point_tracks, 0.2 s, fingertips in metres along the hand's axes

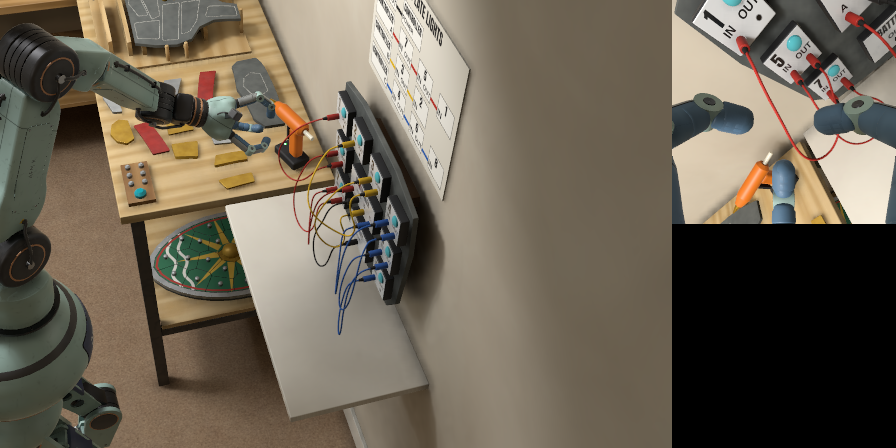R -143 -202 1897, 86 15 48, -38 83 41, 46, tips 0 -32 132, 27 16 132, -27 15 133. Base. Camera 2425, 5 -67 -74
0: (215.4, 115.9, 1.839)
1: (273.1, 114.1, 1.884)
2: (262.3, 141.4, 1.911)
3 thumb: (0.000, -0.032, 0.132)
4 index: (0.027, 0.016, 0.132)
5 middle: (-0.027, 0.015, 0.133)
base: (0.000, 0.000, 0.000)

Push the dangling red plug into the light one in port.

0: (193.2, 117.8, 1.824)
1: (250.3, 120.7, 1.879)
2: (236.8, 147.1, 1.903)
5 middle: (-0.028, 0.015, 0.132)
